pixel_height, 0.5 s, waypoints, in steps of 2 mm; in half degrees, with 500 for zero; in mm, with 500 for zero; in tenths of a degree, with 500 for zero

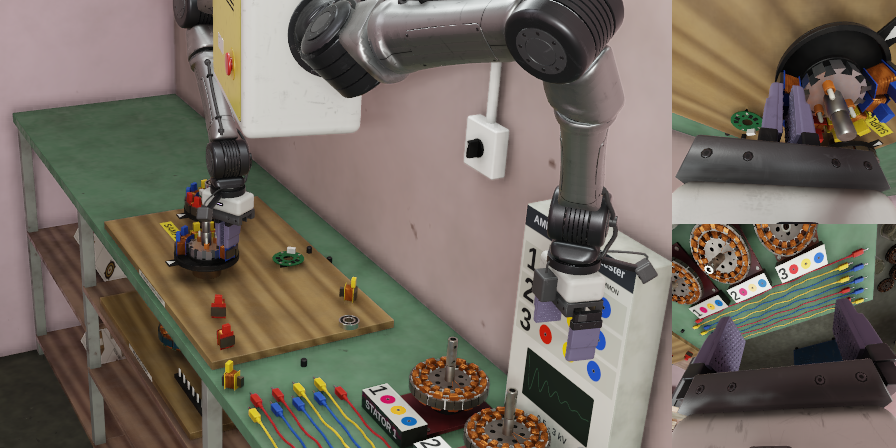R 337 759 1324, 0 100 0, 24 0 -97, 94. L -183 979 2042, 0 100 0, -84 0 54, 7. Base. Camera 1893, 1 42 91, 100 -4 0

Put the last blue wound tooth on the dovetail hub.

R563330567 L227243451500500500493 B500500500
